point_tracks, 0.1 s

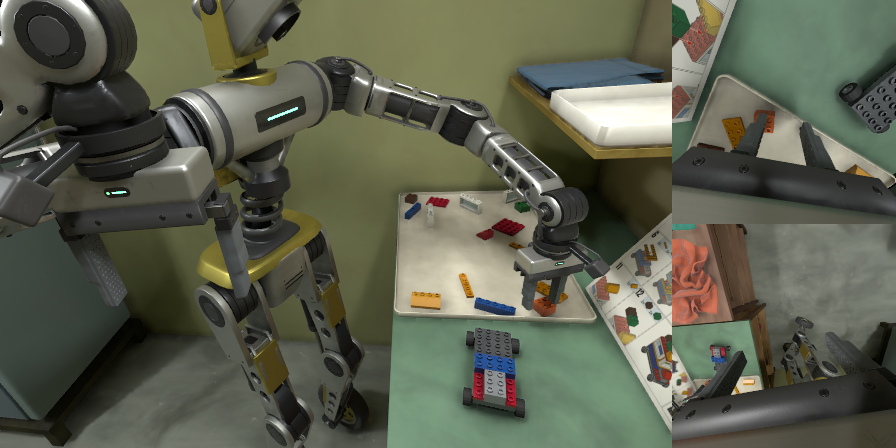R -146 56 348, 10 86 50, -99 8 7, 110. L 407 151 755, 10 86 50, -98 18 -11, 47. Base. Camera 609, -10 -86 -51
0: (125.5, 161.4, 0.287)
1: (244.7, 279.8, 0.343)
2: (107.4, 289.3, 0.352)
10: (550.9, 249.0, 0.694)
11: (524.3, 302.2, 0.751)
12: (555.2, 295.3, 0.759)
base: (0.000, 0.000, 0.000)

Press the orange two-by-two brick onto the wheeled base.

0: (125.6, 161.5, 0.287)
1: (244.7, 279.9, 0.343)
2: (107.4, 289.4, 0.352)
10: (556.2, 244.9, 0.713)
11: (531.0, 298.0, 0.767)
12: (558.4, 288.9, 0.781)
